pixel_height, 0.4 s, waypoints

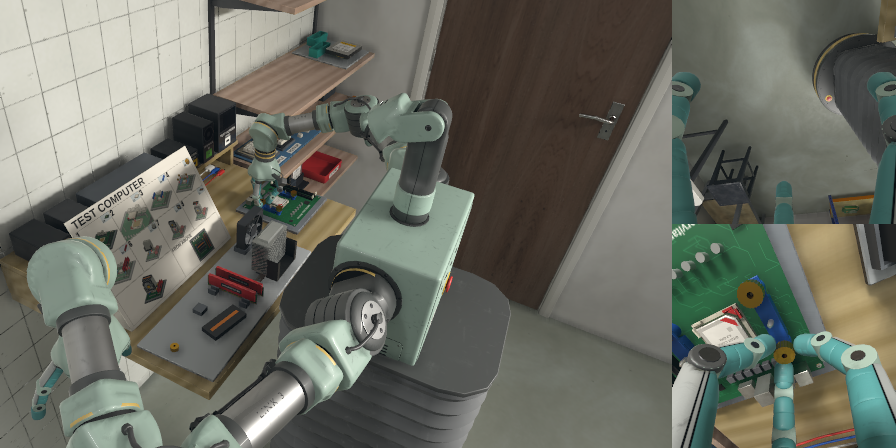R -108 960 1353, 0 100 0, -98 0 -19, 19, tips 0 -17 147, 16 9 146, -15 9 147. L -255 704 473, 0 100 0, 9 0 100, 142, tips 0 82 147, 71 -41 147, -71 -41 147. Base. Camera 1011, 7 60 79, 99 -12 0

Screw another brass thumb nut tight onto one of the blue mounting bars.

R262198053500381500503t500498500i502501500m498501500 L101392307 B500500500
